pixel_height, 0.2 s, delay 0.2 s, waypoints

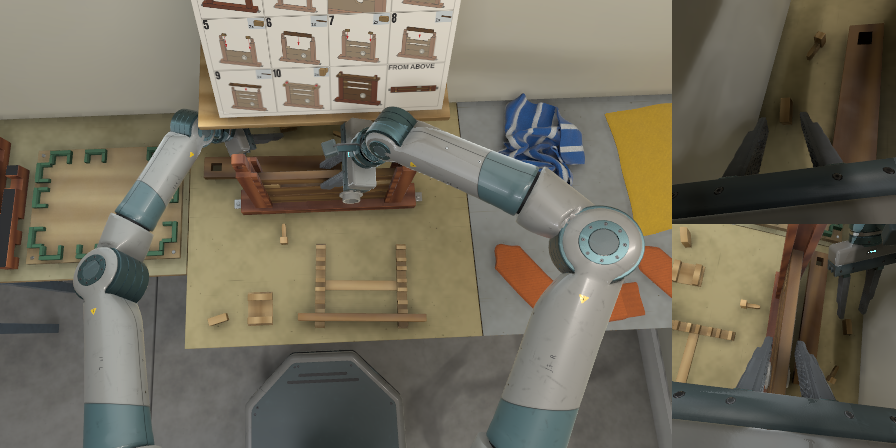R -17 910 319, -42 90 5, -4 -7 100, 34. L -160 1054 502, 52 76 38, 37 20 -91, 49. Base. Camera 1110, 0 97 23, 100 0 0

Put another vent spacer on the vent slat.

R333175234500500500500 L272125056 B500500500
